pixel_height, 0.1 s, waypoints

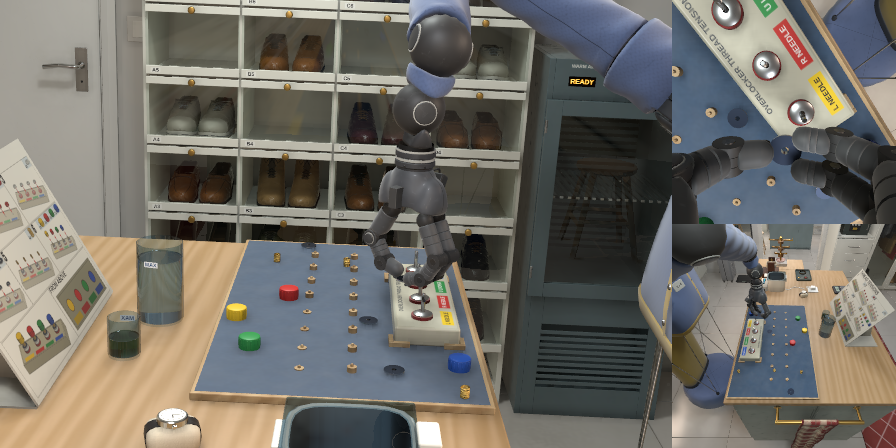R 129 505 1408, -1 100 0, 75 1 -66, 14, tips 0 -20 159, 15 16 160, -15 17 160. Camera 610, 1 29 96, 100 -4 0

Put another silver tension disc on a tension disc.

R416279106500499499486t500503499i500497499m500497499
